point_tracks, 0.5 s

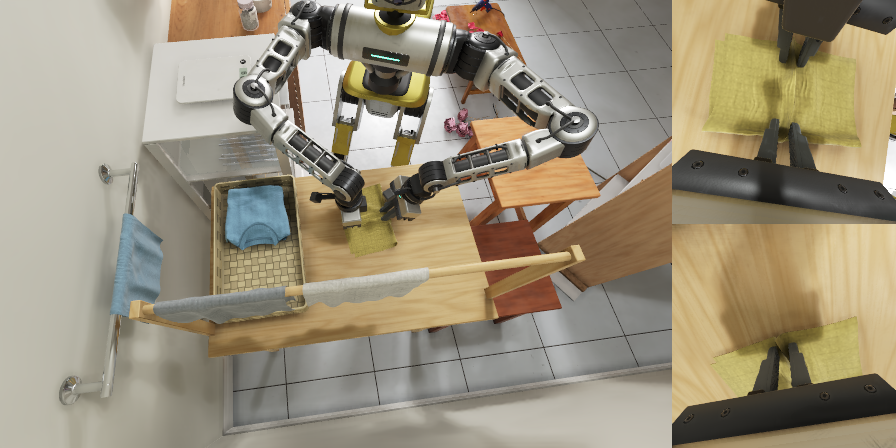R 41 -11 949, 7 38 92, -12 -91 38, 15. L 142 -30 955, -43 40 81, -12 -91 39, 15. Base. Camera 885, 0 -39 -92
0: (348.0, 200.7, 0.838)
1: (350.1, 224.7, 0.942)
2: (348.4, 213.6, 0.956)
10: (409.5, 193.1, 0.858)
11: (383.1, 207.2, 0.962)
12: (385.2, 218.2, 0.948)
base: (0.000, 0.000, 0.000)

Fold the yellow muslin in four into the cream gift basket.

0: (348.4, 203.3, 0.836)
1: (350.2, 224.8, 0.943)
2: (349.1, 218.0, 0.951)
10: (410.0, 195.9, 0.856)
11: (384.2, 211.9, 0.958)
12: (385.5, 218.6, 0.950)
